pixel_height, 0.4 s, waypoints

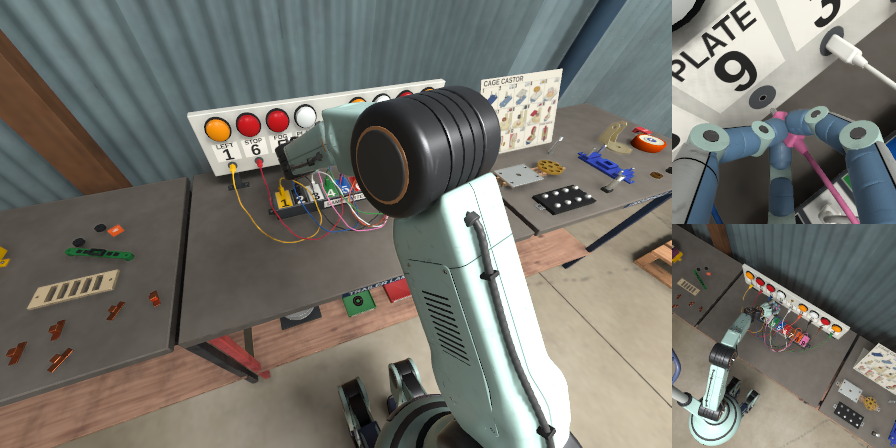R -80 444 656, 3 54 84, 57 68 -46, 4, tips 0 -5 142, 11 3 145, -12 4 145. Base. Head -18 50. Camera 567, 0 76 65, 100 0 0

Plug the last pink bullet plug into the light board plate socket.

R309156122497501499512t500511493i468490476m532491477 B500500500 E500500
